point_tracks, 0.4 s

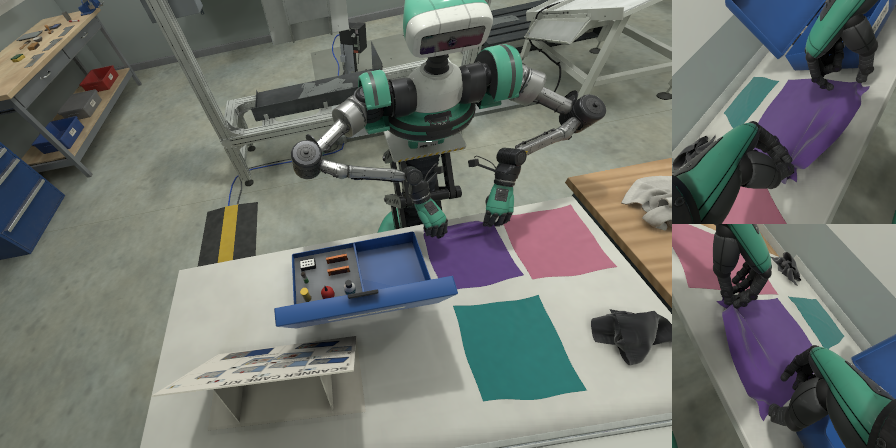R 333 24 1051, 13 61 78, 56 60 -57, 23, tips 15 19 125, 16 71 125, 6 44 74, -10 40 66, -21 39 60. L 509 -9 1037, 13 61 78, 35 -76 54, 0, tips 17 -43 124, 20 -56 125, 7 -48 126, -12 -47 122, -28 -49 109. Base. Camera 1781, -14 -61 -78
0: (436.7, 207.1, 0.958)
1: (427.8, 226.3, 1.064)
2: (437.2, 234.0, 1.039)
3: (0.015, 0.019, 0.125)
4: (0.016, 0.071, 0.125)
5: (0.006, 0.044, 0.074)
6: (-0.010, 0.040, 0.066)
7: (-0.021, 0.039, 0.060)
10: (495.8, 196.2, 0.944)
11: (486.3, 218.2, 1.042)
12: (485.8, 222.7, 1.032)
13: (0.017, -0.043, 0.124)
14: (0.020, -0.056, 0.125)
15: (0.007, -0.048, 0.126)
16: (-0.012, -0.047, 0.122)
17: (-0.028, -0.049, 0.109)
base: (0.000, 0.000, 0.000)

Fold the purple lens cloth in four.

0: (436.9, 208.2, 0.964)
1: (428.1, 227.1, 1.070)
2: (437.3, 234.8, 1.045)
3: (0.015, 0.020, 0.125)
4: (0.015, 0.073, 0.126)
5: (0.007, 0.044, 0.074)
6: (-0.009, 0.040, 0.066)
10: (495.8, 196.2, 0.944)
11: (486.3, 218.3, 1.043)
12: (485.8, 222.8, 1.032)
13: (0.020, -0.077, 0.106)
14: (0.020, -0.038, 0.117)
15: (0.005, -0.037, 0.120)
16: (-0.012, -0.048, 0.122)
